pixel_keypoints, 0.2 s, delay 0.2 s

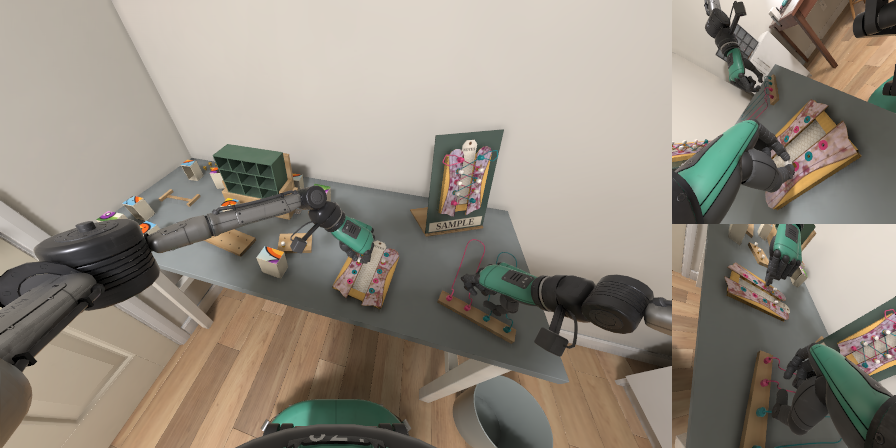R 327 173 512, 7 62 78, -57 -61 54, 7, tips 17 31 107, 18 63 107, 6 43 74, -10 40 66, -21 39 59. L 61 93 601, 15 56 81, -90 -26 35, 0, tips 15 -37 124, 16 -57 125, 7 -45 62, -10 -43 56, -22 -42 51. Base. Head 0 41. Camera 538, 0 -69 -72

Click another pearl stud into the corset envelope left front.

R668577500647620497634602504t500500500i500500500m499500500r500500500l501500500 L519517508t500489496i501510496m500500500r500500500l500500500 B500500500
